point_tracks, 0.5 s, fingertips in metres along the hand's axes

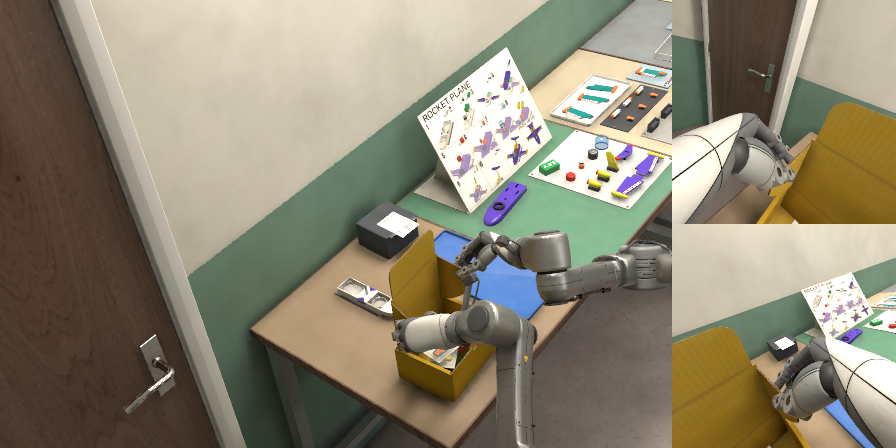R 270 98 1801, -65 59 48, -1 -63 78, 1, tips 17 40 135, 25 60 135, 6 55 135, -11 55 131. L 153 207 1692, -8 8 99, 96 -25 10, 1, tips 17 -43 135, 25 -63 136, 7 -58 135, -11 -58 131. Base. Camera 2218, -15 -77 -62
0: (501.4, 235.7, 1.744)
1: (460.7, 271.6, 1.793)
2: (459.5, 265.0, 1.809)
3 thumb: (0.017, 0.040, 0.135)
4 index: (0.025, 0.060, 0.135)
5 middle: (0.006, 0.055, 0.135)
6 ring: (-0.011, 0.055, 0.131)
10: (421.6, 327.6, 1.573)
11: (415.5, 323.4, 1.693)
12: (405.7, 326.1, 1.691)
13 thumb: (0.017, -0.043, 0.135)
14 index: (0.025, -0.063, 0.136)
15 middle: (0.007, -0.058, 0.135)
16 ring: (-0.011, -0.058, 0.131)
base: (0.000, 0.000, 0.000)

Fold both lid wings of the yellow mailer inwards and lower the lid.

0: (512.3, 256.8, 1.736)
1: (468.7, 289.7, 1.785)
2: (467.4, 282.9, 1.800)
3 thumb: (0.017, 0.045, 0.133)
4 index: (0.024, 0.055, 0.134)
5 middle: (0.007, 0.055, 0.135)
10: (442.7, 339.8, 1.582)
11: (432.7, 332.1, 1.703)
12: (423.3, 334.2, 1.700)
13 thumb: (0.018, -0.050, 0.133)
14 index: (0.024, -0.056, 0.135)
15 middle: (0.007, -0.059, 0.136)
16 ring: (-0.011, -0.057, 0.131)
